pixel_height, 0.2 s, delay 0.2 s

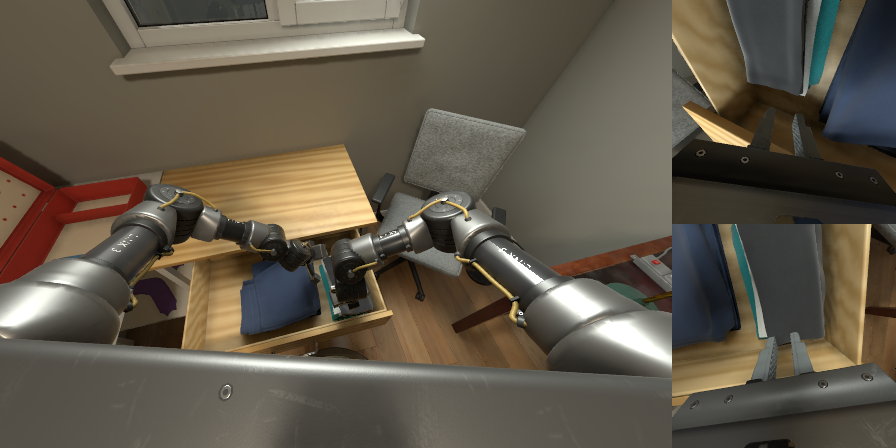R 41 744 233, 3 99 16, 95 -8 32, 20. L -57 755 401, 31 83 46, -93 38 -5, 26. Base. Head 3 54. Camera 890, 0 81 58, 100 0 0

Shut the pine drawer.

R348294160500496507500 L318252149500500500500 B500500500 E499500
